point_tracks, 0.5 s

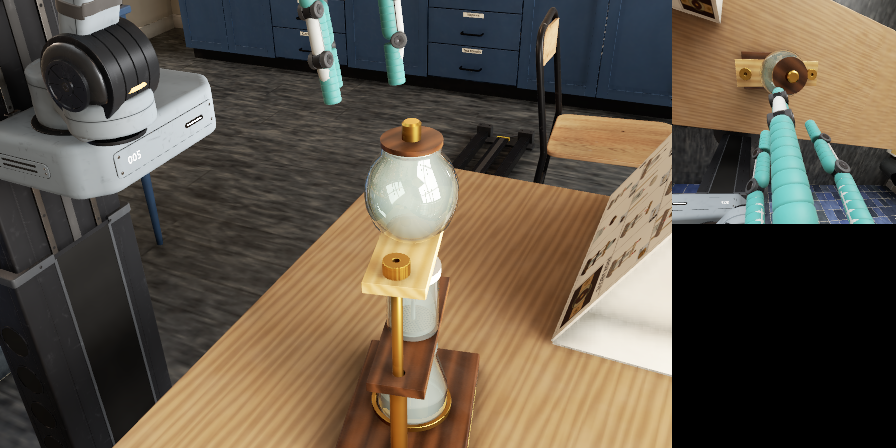R 16 -136 655, 18 91 37, 47 25 -85, 63. Camera 638, -6 -85 -52
0: (328.1, -61.2, 0.612)
1: (330.9, 73.3, 0.691)
2: (375.0, 79.8, 0.620)

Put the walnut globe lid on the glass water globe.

0: (236.8, -40.4, 0.630)
1: (261.9, 94.2, 0.699)
2: (297.0, 86.8, 0.618)
